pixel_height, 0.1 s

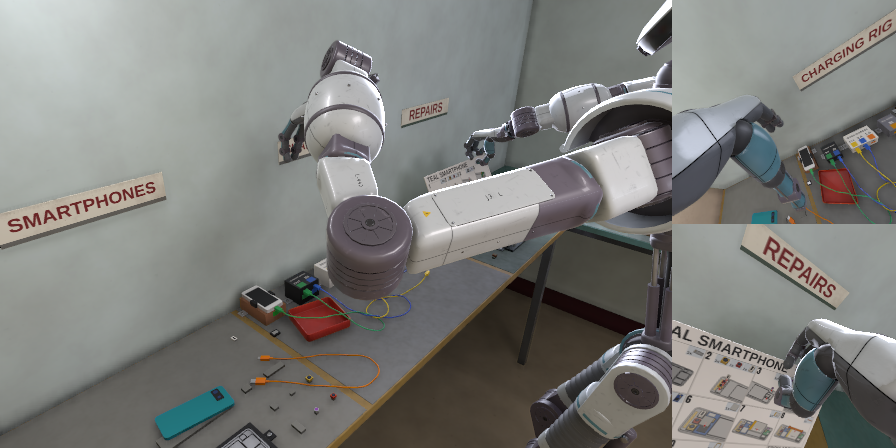R 537 543 1675, -17 96 20, -49 -26 83, 4, tips 24 41 133, 27 76 136, 9 54 93. L -54 336 1044, 0 100 0, 77 -1 -64, 119, tips 22 14 152, 30 -130 154, 6 -130 154. Base. Camera 825, 0 44 90, 100 0 0

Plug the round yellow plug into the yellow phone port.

R473160282500500500501t500500500i500500500m500500500 L311159488500500500500 B499488490
